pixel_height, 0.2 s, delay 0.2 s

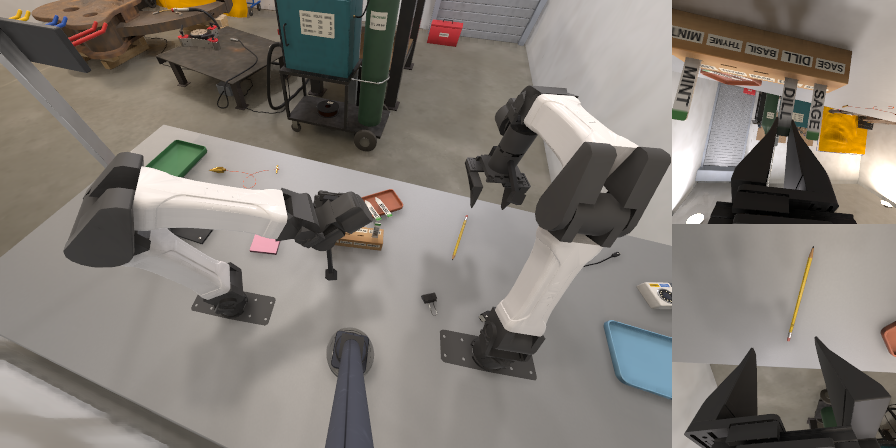R 395 513 420, 2 100 -4, -100 2 9, 75. L -7 535 381, 12 54 83, -99 -1 15, 15. Camera 634, 0 82 57, 100 0 0

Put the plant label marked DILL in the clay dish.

L332213129498501501498
